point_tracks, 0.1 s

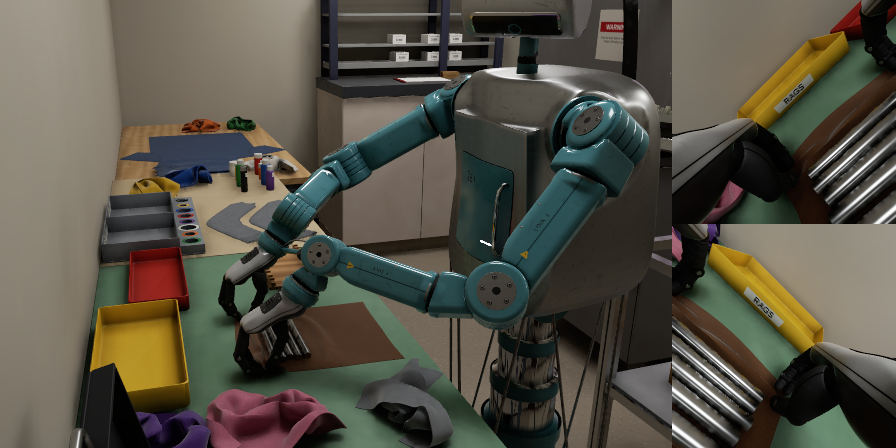R -181 180 1323, -1 95 30, -96 8 -26, 10, tips 16 37 122, 20 60 124, 4 63 124. L -123 242 1131, -1 95 30, 96 -7 26, 8, tips 16 -38 122, 21 -60 123, 4 -63 124. Base. Camera 589, 0 -95 -31
0: (242.9, 256.6, 1.287)
1: (252.3, 311.9, 1.327)
2: (237.6, 313.5, 1.320)
3: (0.016, 0.037, 0.122)
4: (0.020, 0.060, 0.124)
5: (0.004, 0.063, 0.124)
10: (261.3, 299.9, 1.094)
11: (271.2, 363.0, 1.134)
12: (254.8, 365.2, 1.127)
13: (0.016, -0.038, 0.122)
14: (0.021, -0.060, 0.123)
15: (0.004, -0.063, 0.124)
base: (0.000, 0.000, 0.000)

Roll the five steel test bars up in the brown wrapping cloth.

0: (244.0, 257.0, 1.288)
1: (256.2, 311.9, 1.330)
2: (235.9, 314.2, 1.319)
3: (0.015, 0.029, 0.124)
4: (0.021, 0.065, 0.125)
5: (0.004, 0.064, 0.125)
10: (262.7, 300.0, 1.095)
11: (274.3, 362.9, 1.136)
12: (254.3, 365.5, 1.127)
13: (0.015, -0.033, 0.124)
14: (0.021, -0.063, 0.124)
15: (0.004, -0.064, 0.125)
